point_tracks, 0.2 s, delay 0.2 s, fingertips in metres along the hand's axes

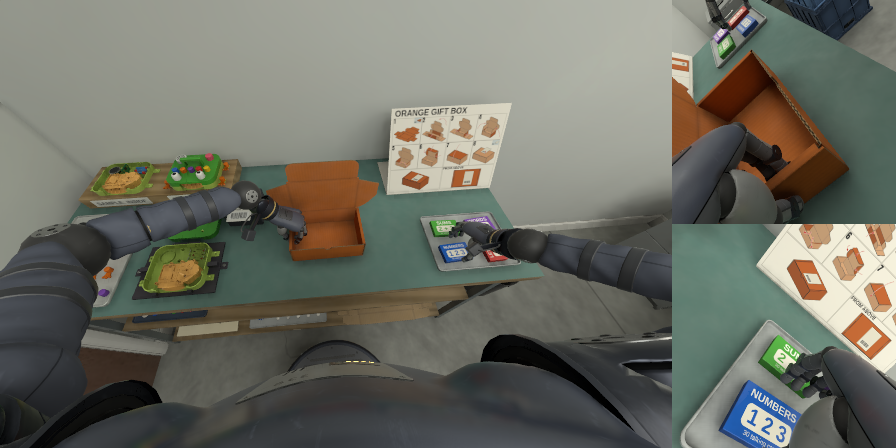R 384 71 698, 0 56 83, -13 -82 55, 70, tips 15 7 124, 21 92 126, 4 92 125, -12 91 122, -27 91 109. L -136 48 725, -7 55 83, -100 -2 -7, 4, tips 17 -33 124, 24 -53 125, 6 -52 124, -10 -44 56, -22 -41 50. Base. Head -6 56. Camera 669, 0 -56 -83
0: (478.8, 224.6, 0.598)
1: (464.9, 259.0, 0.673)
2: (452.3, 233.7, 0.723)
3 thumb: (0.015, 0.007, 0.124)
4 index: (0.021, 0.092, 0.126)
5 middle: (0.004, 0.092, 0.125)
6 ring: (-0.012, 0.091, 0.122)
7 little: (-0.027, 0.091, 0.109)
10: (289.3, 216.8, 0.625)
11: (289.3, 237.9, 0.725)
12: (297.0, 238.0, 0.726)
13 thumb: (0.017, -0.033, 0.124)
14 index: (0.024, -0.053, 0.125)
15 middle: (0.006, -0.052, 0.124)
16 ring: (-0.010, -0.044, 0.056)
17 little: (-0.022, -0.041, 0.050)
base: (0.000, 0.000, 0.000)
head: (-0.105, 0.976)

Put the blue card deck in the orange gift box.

0: (475.7, 227.7, 0.611)
1: (462.6, 261.1, 0.686)
2: (450.1, 236.1, 0.736)
3 thumb: (0.015, 0.004, 0.124)
4 index: (0.021, 0.089, 0.126)
5 middle: (0.004, 0.089, 0.125)
6 ring: (-0.012, 0.090, 0.122)
10: (289.3, 216.7, 0.625)
11: (290.0, 237.8, 0.725)
12: (296.2, 237.9, 0.726)
13 thumb: (0.018, -0.050, 0.119)
14 index: (0.022, -0.046, 0.123)
15 middle: (0.005, -0.045, 0.120)
